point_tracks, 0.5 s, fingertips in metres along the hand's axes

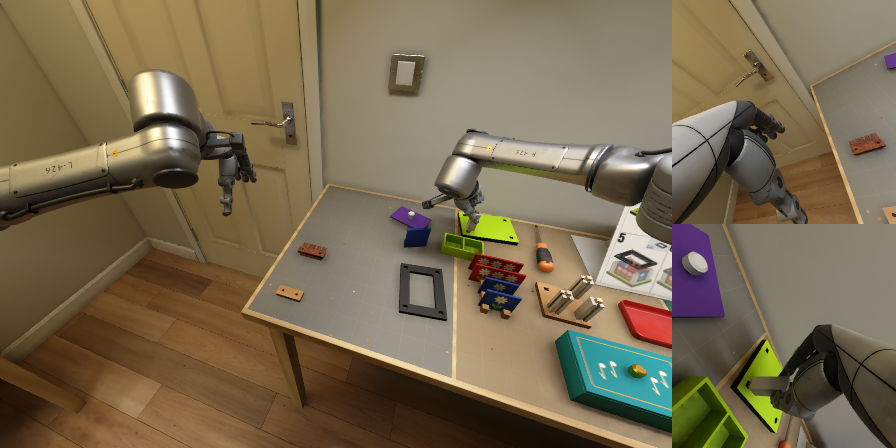R 394 -24 772, 57 69 44, 22 -65 73, 6, tips 16 35 134, 17 66 135, 7 49 67, -11 46 60. L -203 -68 575, 0 75 66, -7 65 -75, 104, tips 9 10 133, 25 -112 135, 7 -113 135, -11 -113 131. Camera 565, 0 -75 -66
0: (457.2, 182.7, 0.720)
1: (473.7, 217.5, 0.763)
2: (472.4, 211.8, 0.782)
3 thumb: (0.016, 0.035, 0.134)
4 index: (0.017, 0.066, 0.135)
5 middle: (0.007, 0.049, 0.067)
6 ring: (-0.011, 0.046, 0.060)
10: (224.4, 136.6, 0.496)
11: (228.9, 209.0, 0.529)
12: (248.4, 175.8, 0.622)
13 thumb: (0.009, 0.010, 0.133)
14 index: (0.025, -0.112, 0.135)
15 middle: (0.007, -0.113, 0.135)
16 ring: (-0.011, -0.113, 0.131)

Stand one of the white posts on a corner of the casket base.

0: (456.1, 185.1, 0.728)
1: (472.3, 219.1, 0.772)
2: (471.5, 214.7, 0.786)
3 thumb: (0.016, 0.043, 0.132)
4 index: (0.017, 0.059, 0.133)
5 middle: (0.007, 0.048, 0.068)
